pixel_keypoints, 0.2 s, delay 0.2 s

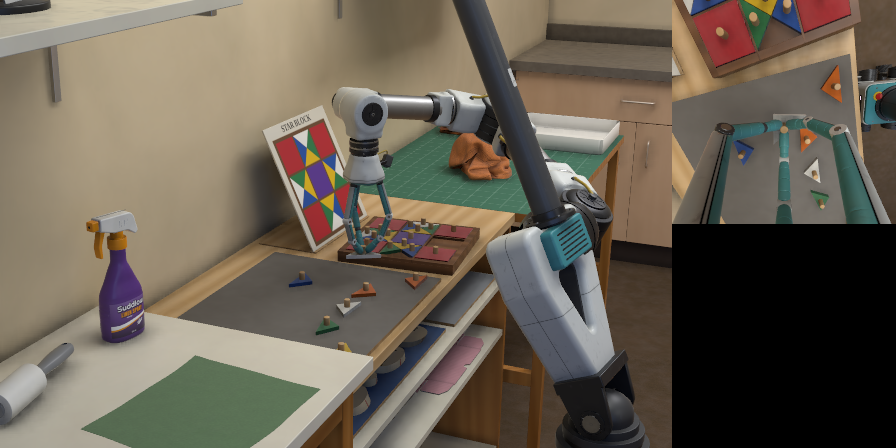R 57 48 2200, 0 95 32, 36 30 -88, 7, tips 0 -10 199, 8 5 199, -8 5 199. Base. Camera 1590, 0 -95 -32

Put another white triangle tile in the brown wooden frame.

R554434541554511539553516542t500512496i484490493m517490493 B500500500
